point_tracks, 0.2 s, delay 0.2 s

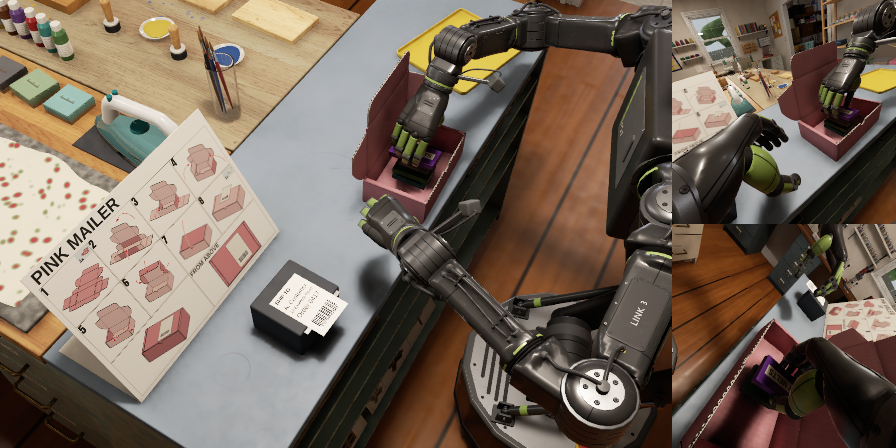R 170 -149 1397, -10 55 83, -47 71 -53, 40, tips 15 20 124, 21 74 125, 4 75 125, -13 71 121, -27 71 110. L 112 0 1214, 17 17 97, 66 72 -24, 52, tips 15 -14 124, 21 -80 126, 4 -81 126, -12 -81 122, -28 -83 109. Base. Camera 1955, -1 -61 -79
0: (431.0, 110.1, 1.298)
1: (424.0, 141.0, 1.413)
2: (412.2, 160.0, 1.381)
3: (0.015, 0.020, 0.124)
4: (0.021, 0.074, 0.125)
5: (0.004, 0.075, 0.125)
6: (-0.013, 0.071, 0.121)
7: (-0.027, 0.071, 0.110)
10: (392.1, 210.7, 1.097)
11: (411.6, 237.8, 1.205)
12: (384.3, 208.9, 1.222)
13: (0.015, -0.014, 0.124)
14: (0.021, -0.080, 0.126)
15: (0.004, -0.081, 0.126)
16: (-0.012, -0.081, 0.122)
17: (-0.028, -0.083, 0.109)
base: (0.000, 0.000, 0.000)

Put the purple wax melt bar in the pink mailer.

0: (429.3, 121.9, 1.320)
1: (421.2, 153.7, 1.431)
2: (412.4, 168.0, 1.408)
3: (0.015, 0.040, 0.119)
4: (0.020, 0.061, 0.123)
5: (0.004, 0.067, 0.123)
6: (-0.012, 0.069, 0.121)
7: (-0.027, 0.071, 0.109)
10: (392.1, 210.6, 1.097)
11: (411.7, 237.9, 1.205)
12: (384.3, 208.9, 1.222)
13: (0.015, -0.014, 0.125)
15: (0.004, -0.080, 0.126)
